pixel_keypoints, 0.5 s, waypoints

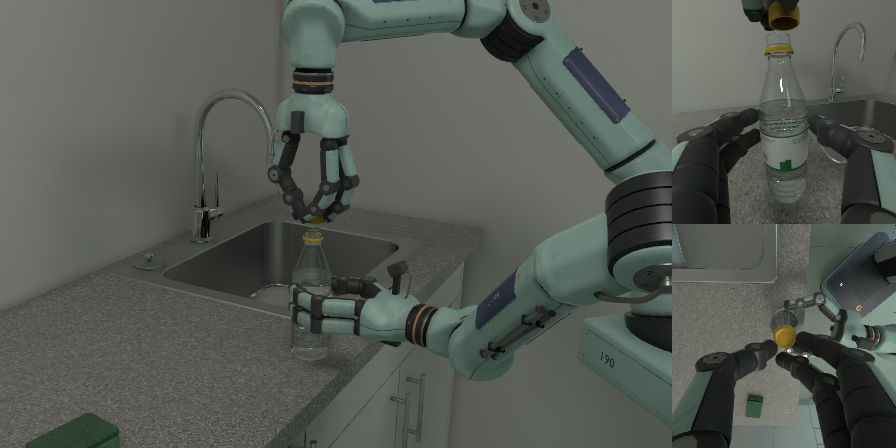R -39 -24 1102, -3 95 30, 88 17 -45, 9, tips 0 -20 176, 15 24 178, -15 -1 176. L -30 107 1143, -81 -20 55, 58 -23 78, 62, tips 0 42 177, 15 -42 178, -15 -42 178. Camera 559, 3 -95 -30

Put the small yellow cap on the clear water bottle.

R473360496466475494478479498t500505498i500492498m500500500 L544630500491591493468609507t500482496i500514497m500514497
